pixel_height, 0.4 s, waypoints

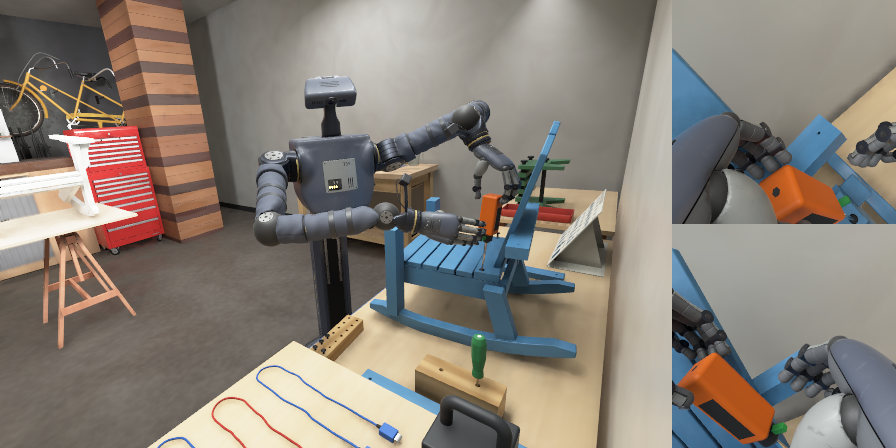R 328 284 828, 82 28 50, 53 -2 -85, 65, tips 15 7 124, 21 87 125, 4 87 125, -12 88 122, -28 89 109. L 394 221 850, -8 100 1, -66 -6 75, 53, tips 15 -13 125, 21 -81 125, 4 -81 126, -12 -81 122, -27 -84 109. Base. Camera 664, -2 30 95, 100 7 0

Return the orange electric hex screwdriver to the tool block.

R467222380500500500501t500500500i500500500m500501499r500500500l500500500 L488207411500500500499t500499500i500500500m500501500r500500500l500500500 B500500500
